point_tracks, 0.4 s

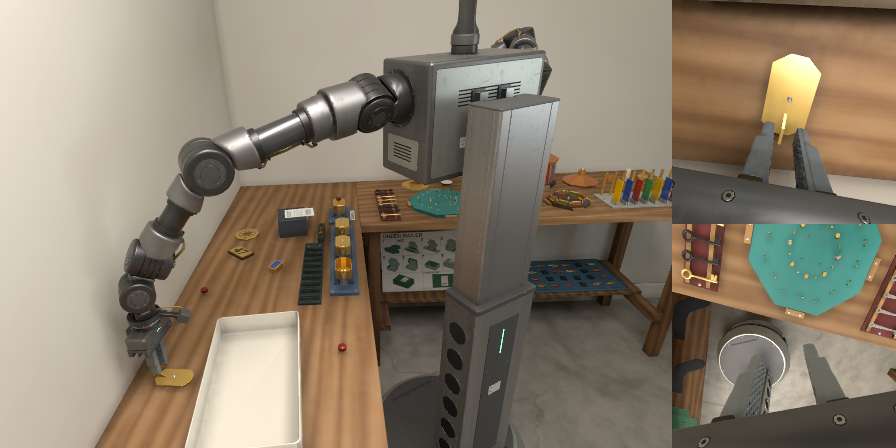R 432 -279 1633, 4 90 44, 88 -24 41, 40. L -417 331 1001, 5 90 43, -10 44 -89, 20. Base. Camera 762, -4 -90 -43
0: (449.6, 119.2, 1.580)
1: (441.2, 151.9, 1.621)
2: (453.2, 149.2, 1.645)
10: (145.9, 323.0, 0.948)
11: (153.9, 370.1, 0.983)
12: (162.0, 357.5, 1.019)
base: (0.000, 0.000, 0.000)

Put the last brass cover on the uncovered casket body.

0: (449.6, 119.2, 1.581)
1: (441.2, 151.9, 1.621)
2: (453.2, 149.2, 1.646)
10: (147.7, 331.3, 0.960)
11: (157.6, 374.3, 1.003)
12: (161.7, 367.8, 1.021)
